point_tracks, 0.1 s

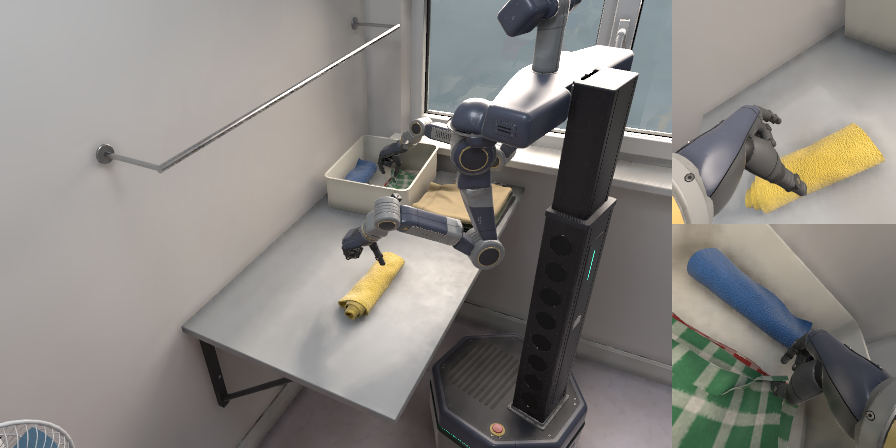R 206 -202 2085, 4 80 60, -90 -23 37, 18, tips 15 24 124, 15 70 125, 6 43 74, -10 40 66, -22 39 59. L 78 95 1533, 20 73 65, 85 20 -48, 72, tips 15 12 123, 16 -106 123, 6 -44 75, -10 -40 66, -21 -39 60. Base. Camera 1808, -7 -83 -56
0: (388.8, 143.7, 2.012)
1: (392.8, 172.0, 2.078)
2: (383.6, 170.1, 2.092)
3: (0.015, 0.024, 0.124)
4: (0.015, 0.070, 0.125)
5: (0.006, 0.043, 0.074)
6: (-0.010, 0.040, 0.066)
7: (-0.022, 0.039, 0.059)
10: (355.0, 225.4, 1.455)
11: (376.6, 259.9, 1.511)
12: (348.4, 252.5, 1.555)
13: (0.015, 0.012, 0.123)
14: (0.016, -0.106, 0.123)
15: (0.006, -0.044, 0.075)
16: (-0.010, -0.040, 0.066)
17: (-0.021, -0.039, 0.060)
base: (0.000, 0.000, 0.000)

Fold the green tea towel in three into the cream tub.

0: (389.5, 143.0, 2.009)
1: (392.7, 171.3, 2.076)
2: (385.1, 169.7, 2.087)
3: (0.015, 0.028, 0.124)
4: (0.015, 0.066, 0.125)
5: (0.006, 0.044, 0.074)
6: (-0.010, 0.040, 0.067)
7: (-0.021, 0.039, 0.059)
10: (355.0, 225.4, 1.455)
11: (376.6, 259.8, 1.511)
12: (348.4, 252.5, 1.555)
13: (0.015, 0.013, 0.123)
14: (0.015, -0.106, 0.124)
15: (0.006, -0.043, 0.074)
16: (-0.010, -0.041, 0.066)
17: (-0.021, -0.038, 0.060)
